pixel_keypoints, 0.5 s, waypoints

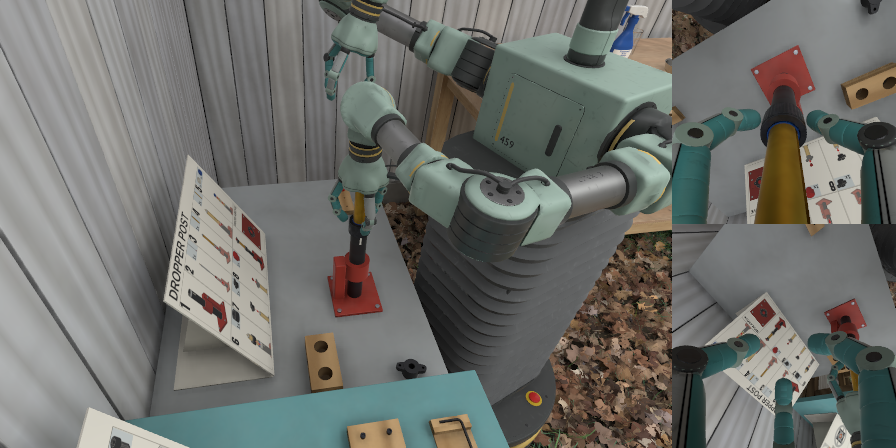R 5 -282 915, -31 76 57, 56 63 -54, 50, tips 0 -33 146, 29 16 146, -29 16 146. L 48 -11 869, -2 75 66, 24 64 -73, 49, tips 0 32 146, 29 -16 147, -28 -16 147. Base. Camera 799, 3 -75 -66

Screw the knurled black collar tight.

R521214500493289498510310502t500500500i500500500m500500500 L527415501526501511520480491t500490498i487507497m513507497 B500500500
